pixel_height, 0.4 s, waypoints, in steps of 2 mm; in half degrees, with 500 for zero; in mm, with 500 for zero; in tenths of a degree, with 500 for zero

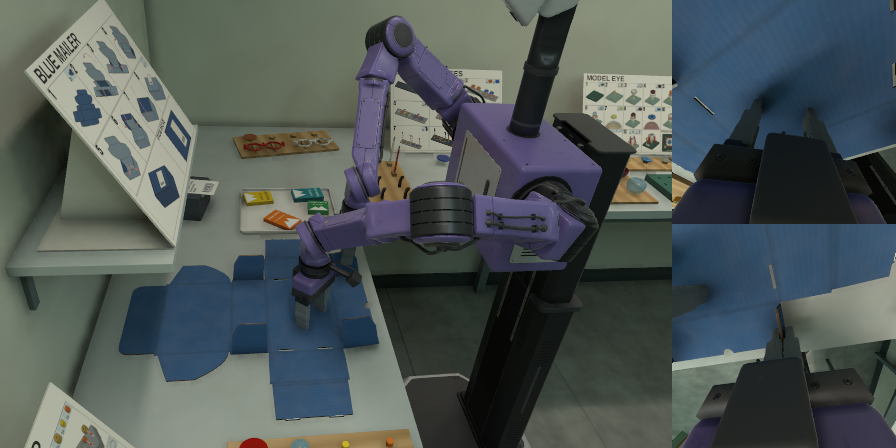R 83 781 1055, -9 100 -1, -14 0 99, 6. L 9 826 902, 0 100 0, 53 0 85, 60. Base. Camera 1661, 4 54 84, 100 -8 0

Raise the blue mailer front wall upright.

R335254444506501460494 L310315414500500500500 B500500500
